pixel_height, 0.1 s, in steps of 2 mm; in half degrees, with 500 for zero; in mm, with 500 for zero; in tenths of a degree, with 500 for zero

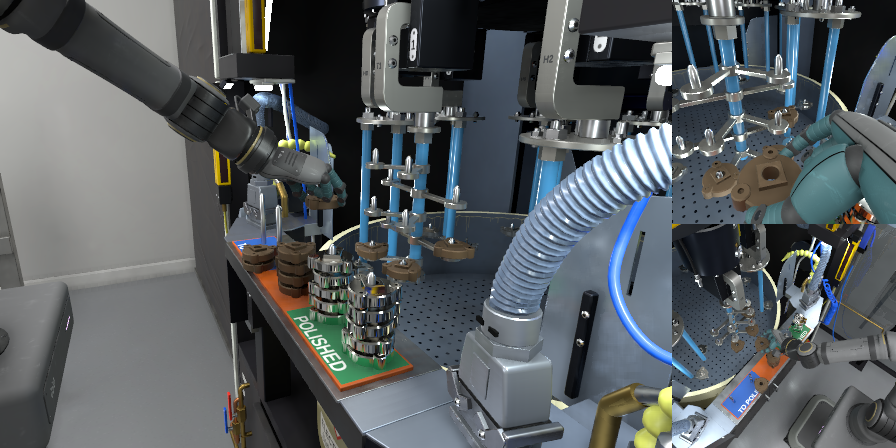R -20 150 632, 26 73 63, 92 1 -39, 32, tips 13 9 104, 13 69 105, 6 38 52. Base. Camera 1163, 0 29 96, 100 -1 0

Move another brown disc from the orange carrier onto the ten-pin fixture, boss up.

R360201509499525499485t502520497i501480497m500500500
